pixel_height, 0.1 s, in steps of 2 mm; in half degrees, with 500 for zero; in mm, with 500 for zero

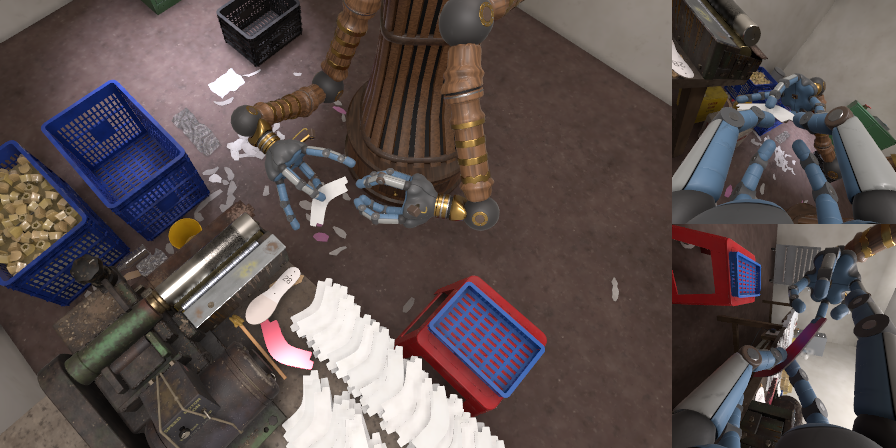R -34 1014 490, 71 19 -68, -33 -77 -55, 0, tips 0 -7 178, 116 0 177, 0 9 178, -116 0 177. L 76 973 477, -94 20 29, -16 -97 17, 44, tips 0 31 179, 32 0 179, 0 -32 179, -32 0 179. Camera 1846, 0 93 37, 100 0 0

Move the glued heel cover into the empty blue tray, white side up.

Rt500507496i501500499m502491495r499500499 L354189434500499500497t500497499i498500500m500502500r502500500
